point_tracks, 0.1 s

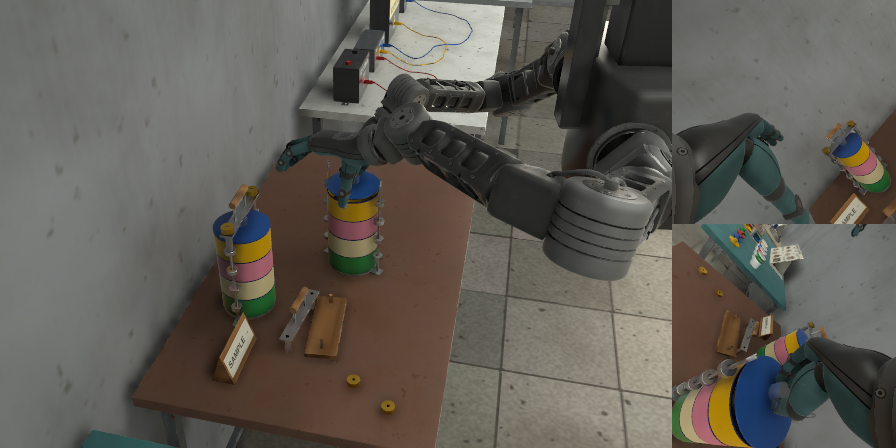R 43 -114 1654, -32 64 70, -64 40 -65, 20, tips 15 28 124, 24 63 125, 6 64 125, -10 43 56. L -34 -73 1226, -40 68 62, 79 59 -14, 96, tips 15 12 123, 21 -106 124, 4 -106 125, -13 -107 122. Base. Camera 1125, -1 -81 -58
0: (371.6, 136.7, 1.569)
1: (358.9, 170.8, 1.667)
2: (348.0, 177.0, 1.641)
3: (0.015, 0.028, 0.124)
4: (0.024, 0.063, 0.125)
5: (0.006, 0.064, 0.125)
6: (-0.010, 0.043, 0.056)
10: (343.5, 127.5, 1.152)
11: (341.9, 200.3, 1.218)
12: (289.0, 161.0, 1.235)
13: (0.015, 0.012, 0.123)
14: (0.021, -0.106, 0.124)
15: (0.004, -0.106, 0.125)
16: (-0.013, -0.107, 0.122)
base: (0.000, 0.000, 0.000)

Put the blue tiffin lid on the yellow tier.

0: (372.0, 137.3, 1.570)
1: (356.8, 172.3, 1.663)
2: (350.0, 176.2, 1.646)
3: (0.017, 0.048, 0.118)
4: (0.022, 0.054, 0.122)
5: (0.005, 0.054, 0.121)
10: (343.2, 127.5, 1.152)
11: (341.7, 200.3, 1.218)
12: (288.8, 160.9, 1.234)
